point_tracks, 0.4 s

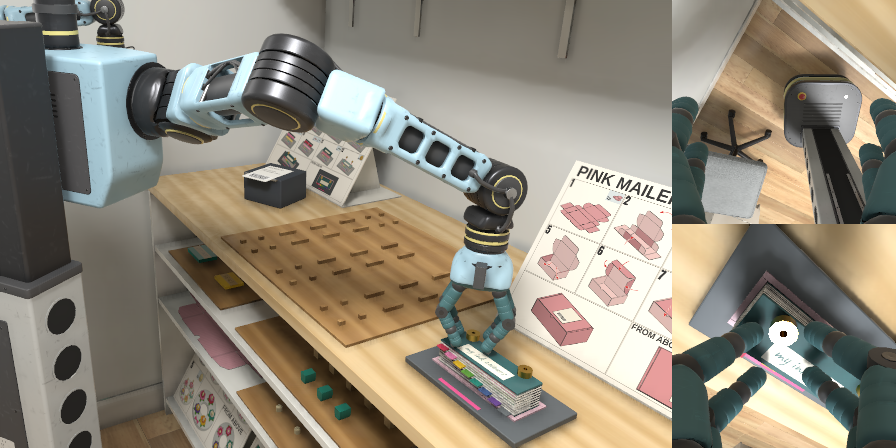R 197 160 906, -6 95 29, 95 14 -26, 26, tips 18 -21 131, 19 21 131, -19 21 131, -19 -21 131. L -511 -269 1469, -4 93 36, 92 17 -35, 112, tips 19 66 131, 19 -66 131, -19 -66 131, -19 66 131. Base. Camera 538, 4 -93 -36
0: (482.9, 255.6, 0.871)
1: (455.6, 331.1, 0.912)
2: (488.4, 337.2, 0.900)
3: (0.018, -0.021, 0.131)
4: (0.019, 0.021, 0.131)
5: (-0.019, 0.021, 0.131)
6: (-0.019, -0.021, 0.131)
10: (110.7, 54.6, 1.426)
11: (138.3, 110.8, 1.446)
12: (93.1, 104.5, 1.492)
13: (0.019, 0.066, 0.131)
14: (0.019, -0.066, 0.131)
15: (-0.019, -0.066, 0.131)
16: (-0.019, 0.066, 0.131)
base: (0.000, 0.000, 0.000)

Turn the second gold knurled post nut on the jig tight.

0: (488.5, 255.6, 0.874)
1: (474.5, 339.0, 0.895)
2: (492.3, 328.1, 0.926)
10: (110.8, 54.6, 1.426)
11: (138.3, 110.7, 1.446)
12: (93.2, 104.6, 1.492)
